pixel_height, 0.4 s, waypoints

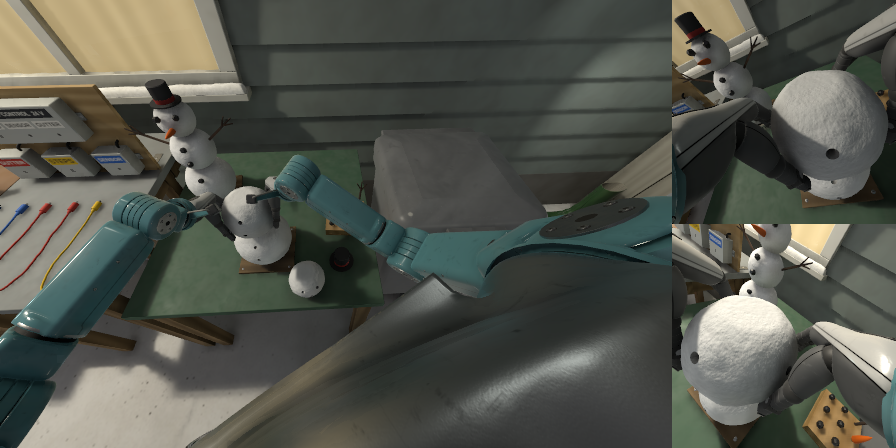R -177 479 398, -29 95 -11, -33 0 94, 89, tips 13 -3 125, 19 101 126, 4 100 125. L -284 481 358, 29 95 10, 35 -1 -94, 89, tips 14 3 125, 19 -102 125, 4 -100 125. Base. Head -33 54. Camera 702, 0 81 59, 100 0 0

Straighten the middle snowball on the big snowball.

R268202229500497501485t502504502i502497501m500500500 L229213227500499500484t502496501i503504502m500500500 B500500500 E501500
